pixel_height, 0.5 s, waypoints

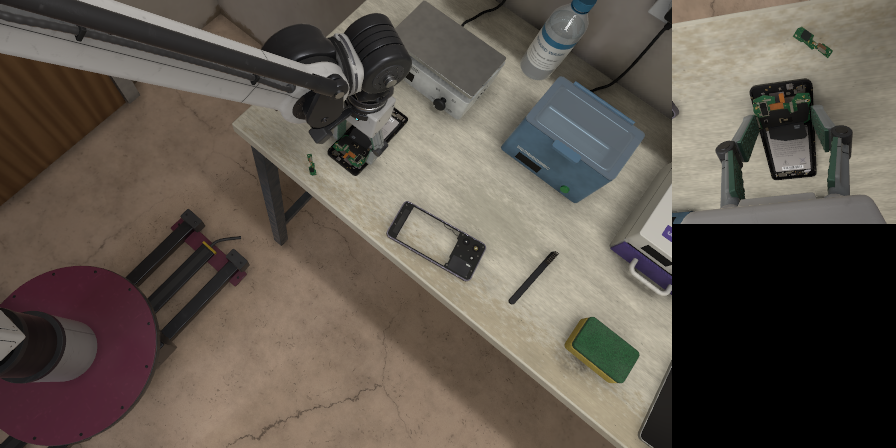R 80 750 400, 0 100 0, -78 -1 63, 63. Base. Camera 779, 6 95 31, 100 -6 0

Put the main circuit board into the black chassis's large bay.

R355144021500501500495 B499500500
